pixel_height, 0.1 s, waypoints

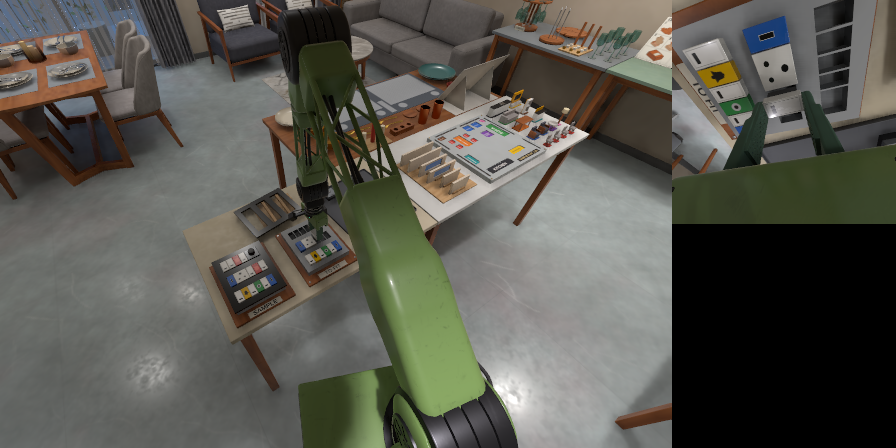R -77 915 747, 0 100 0, -55 0 83, 44. Head -11 49. Camera 987, 0 75 66, 100 0 0

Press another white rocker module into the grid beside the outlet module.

R316236052500500500494 E495500
